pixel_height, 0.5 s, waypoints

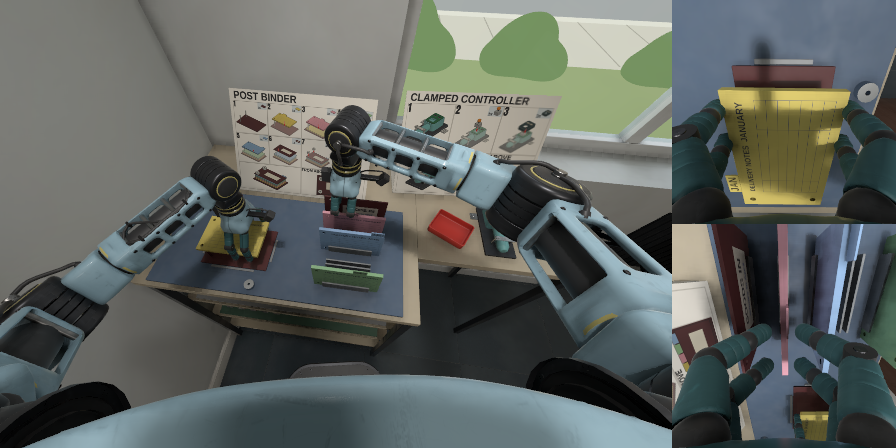R 22 505 379, 0 100 0, -15 0 -99, 20, tips 19 -18 131, 19 18 131, -19 18 131, -19 -18 131. L -226 572 330, 0 100 0, -14 0 -99, 99, tips 19 57 131, 19 -58 131, -19 -58 132, -19 58 132. Base. Camera 650, 0 84 54, 100 0 0

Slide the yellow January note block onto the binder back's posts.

R343215105500500500499t500500500i500500500m500500500r500500500 L251240057500500502485t500480502i500532502m500530502r500470502 B500500500
